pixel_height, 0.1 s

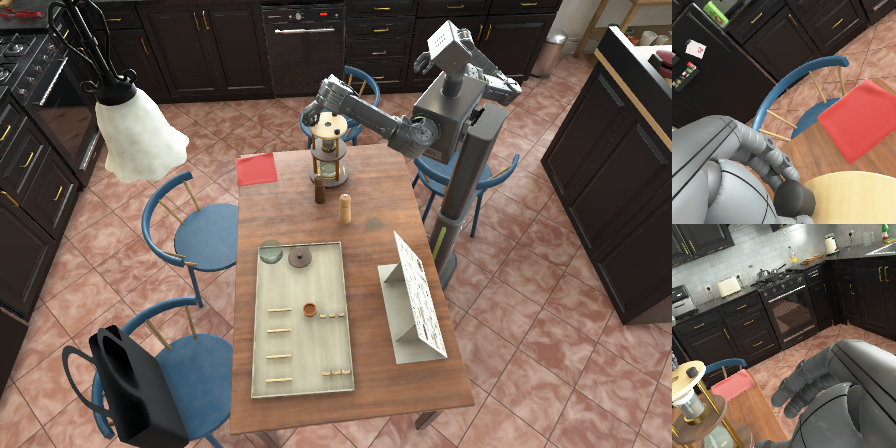R 378 1068 1620, -53 50 -68, -79 0 62, 27, tips 13 20 105, 18 59 106, 3 59 106, -11 60 102, -23 61 92. L -109 1168 1380, 1 100 0, 97 -1 25, 23, tips 13 -20 104, 20 -56 105, 5 -56 105, -8 -34 55, -18 -33 50. Base. Camera 1516, 0 81 58, 100 0 0

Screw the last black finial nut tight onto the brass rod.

R419069448t500500500r500499500l500500500 L311122347500535500485t502483495i500506498m500507497r500500499l500500499 B500500500
